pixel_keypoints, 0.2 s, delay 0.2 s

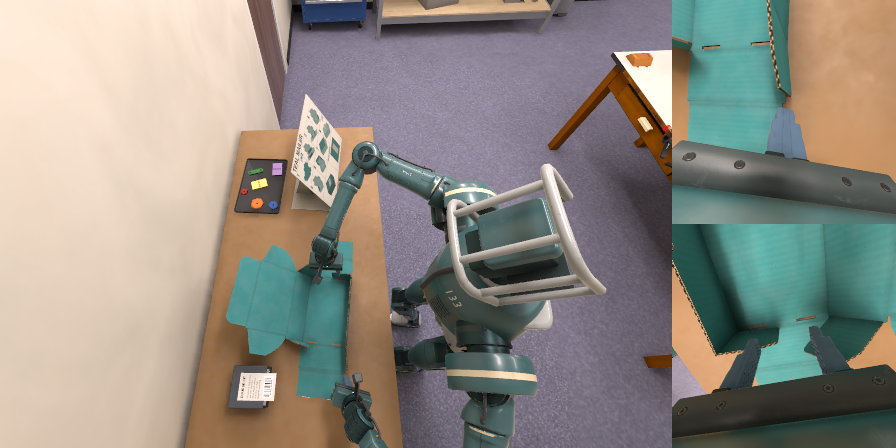R -28 178 1097, 4 53 85, -100 -3 7, 60. L 33 510 976, -13 -5 99, 93 35 13, 0. Base. Camera 1135, -3 -47 -88

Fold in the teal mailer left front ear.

R490550508504572508480571507 L531747525526714522520713522 B500500500
